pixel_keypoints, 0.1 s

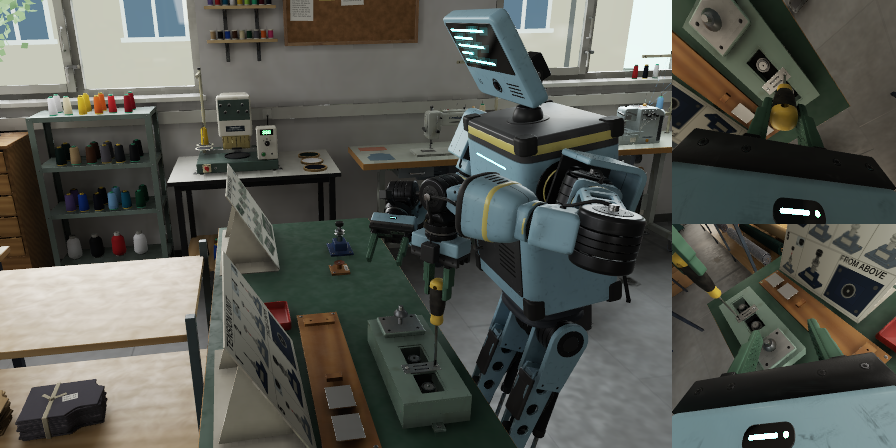R 118 83 1373, -28 78 -55, -94 -11 32, 64. L 209 137 1158, 1 94 33, 70 23 -67, 33. Base. Camera 1619, -2 -94 -34

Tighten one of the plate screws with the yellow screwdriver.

R558492500 L603515501609601507591594493 B500500500
